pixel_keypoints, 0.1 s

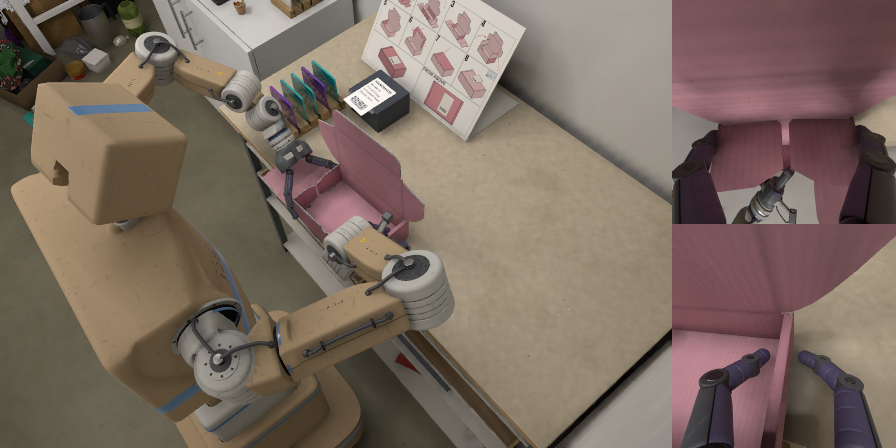R 129 31 1250, 48 -14 87, 74 59 -32, 32, tips 0 -24 146, 0 24 146. L -38 -68 1353, 55 80 22, 76 -60 26, 126, tips 0 84 140, 0 -79 142. Base. Camera 1968, -11 -53 -84

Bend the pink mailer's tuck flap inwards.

R534533500547508501566530499t500500500i500500500 L455395501506431500460483501t500483507i500527508 B500500500
